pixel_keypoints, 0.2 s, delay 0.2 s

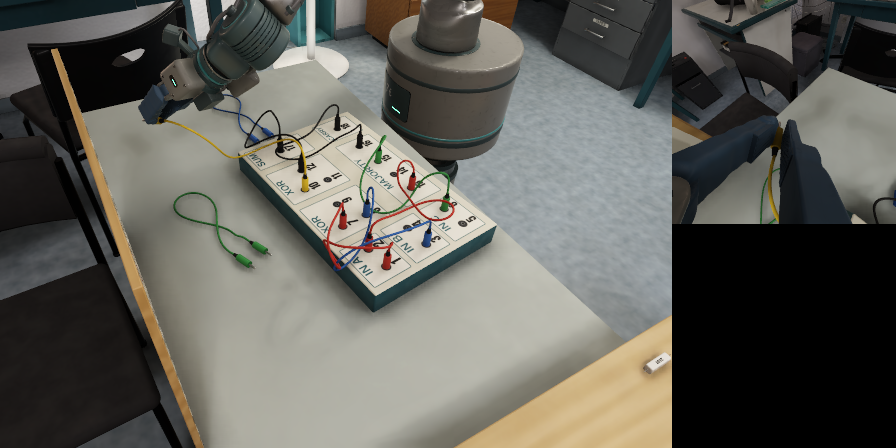R -304 -187 856, -76 33 56, 46 -34 82, 10. Base. Camera 1402, 3 -72 -70

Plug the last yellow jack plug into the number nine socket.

R412272493370328515380332503 B500500500
